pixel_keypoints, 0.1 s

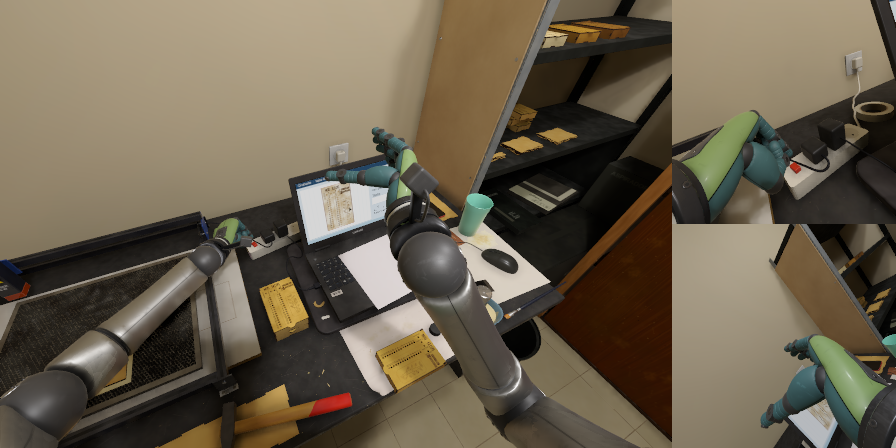R 34 -112 453, -71 -41 57, 66 -66 36, 96, tips 15 -12 123, 21 106 124, 4 106 125, -13 107 122, -28 104 102. L -266 37 857, 28 25 92, 28 90 -33, 0, tips 21 -44 80, 17 -46 124, 6 -43 75, -10 -40 66, -22 -39 60. Camera 697, 0 -73 -68

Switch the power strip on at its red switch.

R585430500 L381499430409520439408511439t500500500i500499500m500500500r500500500l500500500
